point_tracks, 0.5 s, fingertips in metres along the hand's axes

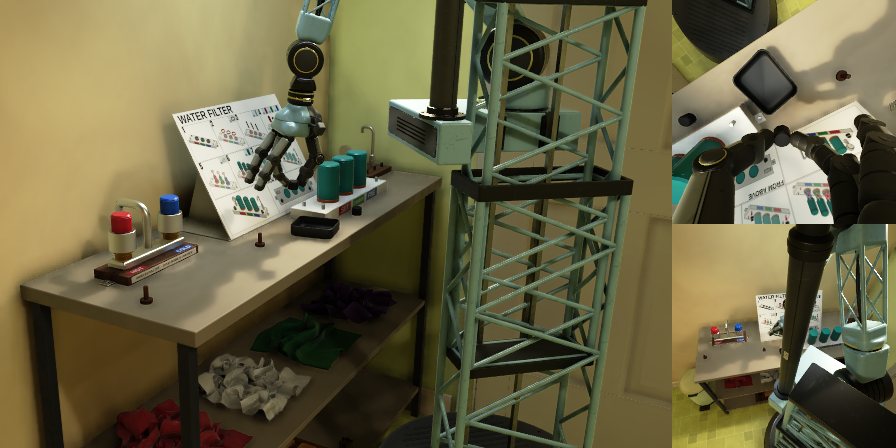R -101 -109 1736, -11 94 32, -85 7 -52, 19, tips 0 -25 176, 30 99 175, 0 17 178, -30 96 176. Camera 1400, 3 -95 -30
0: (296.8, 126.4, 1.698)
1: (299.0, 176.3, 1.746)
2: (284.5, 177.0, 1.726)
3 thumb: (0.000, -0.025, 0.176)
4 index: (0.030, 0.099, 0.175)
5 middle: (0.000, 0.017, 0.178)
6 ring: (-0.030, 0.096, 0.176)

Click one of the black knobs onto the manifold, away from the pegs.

0: (324.6, 140.6, 1.767)
1: (323.7, 188.3, 1.811)
2: (314.9, 188.6, 1.801)
3 thumb: (0.000, -0.013, 0.172)
5 middle: (0.000, 0.000, 0.171)
